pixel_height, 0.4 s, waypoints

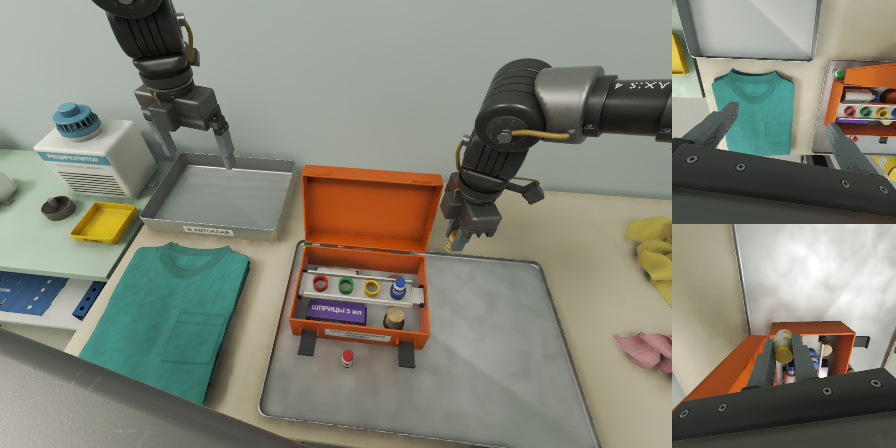R 226 495 377, 1 100 0, 9 0 -100, 21. L -242 366 466, 0 100 0, 95 0 -30, 110. Base. Camera 688, 0 77 64, 100 0 0

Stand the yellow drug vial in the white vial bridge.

R416247192500512501497 L198153321 B500500500
